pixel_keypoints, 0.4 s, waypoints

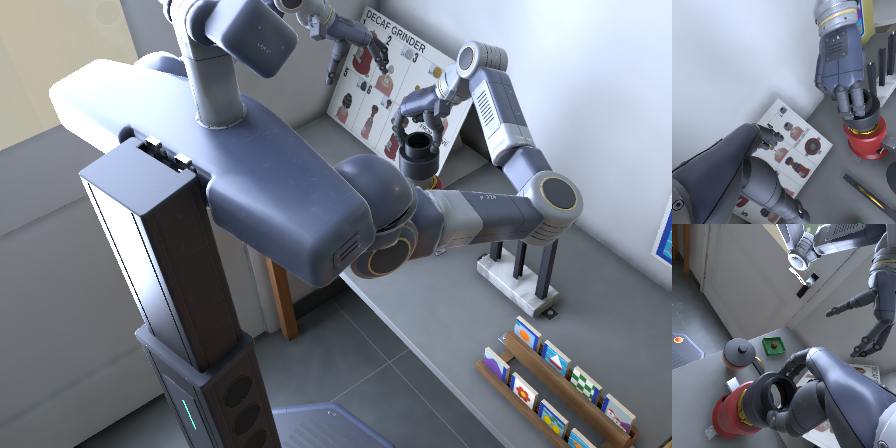R 164 -162 1463, 8 69 72, -86 -32 40, 49, tips 15 14 124, 24 78 125, 6 79 125, -10 42 56, -22 42 51. L 42 -311 1526, 8 69 72, -96 24 -12, 96, tips 15 12 123, 21 -106 124, 4 -106 125, -13 -107 122, -28 -104 102. Base. Camera 1981, -8 -69 -72

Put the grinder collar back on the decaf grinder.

R581305501594385502569374499t501519497i499491499m500490498r500499501l500500500 L515198500 B500500500
